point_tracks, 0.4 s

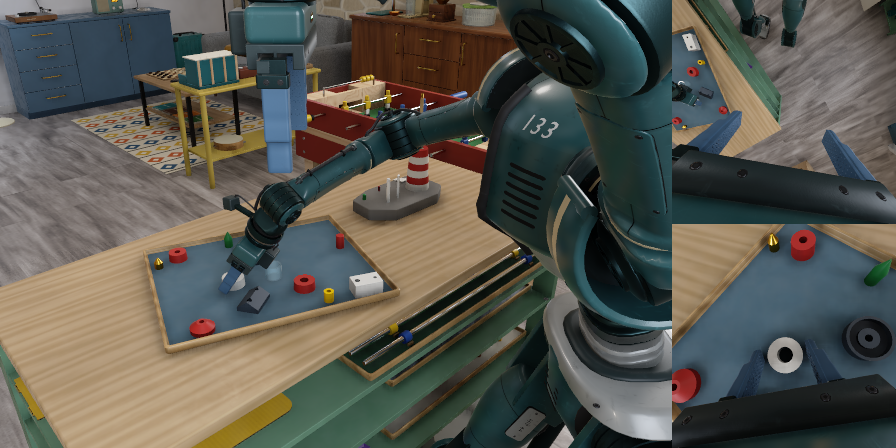R -202 105 1124, -51 68 53, 29 -45 85, 57. L -44 -83 541, 1 89 45, -6 45 -89, 110. Base. Camera 622, -1 -89 -45
0: (258.9, 236.1, 1.060)
1: (223.2, 287.4, 1.091)
2: (240.5, 266.7, 1.156)
10: (281.7, -0.8, 0.486)
11: (278.0, 159.6, 0.483)
12: (296.2, 115.6, 0.598)
base: (0.000, 0.000, 0.000)

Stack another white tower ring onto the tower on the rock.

0: (259.1, 236.1, 1.060)
1: (226.2, 284.1, 1.101)
2: (238.2, 269.7, 1.146)
10: (281.6, -0.7, 0.486)
11: (278.0, 159.7, 0.483)
12: (296.2, 115.6, 0.599)
